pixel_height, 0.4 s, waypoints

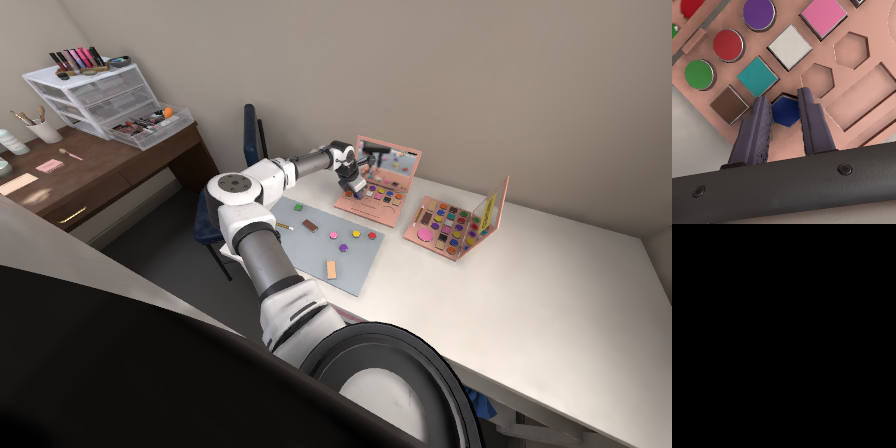R 83 593 620, 31 93 21, 56 0 -83, 24. Base. Camera 623, 0 78 62, 100 0 0

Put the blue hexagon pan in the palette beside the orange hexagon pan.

R357193027500501499515 B500500500
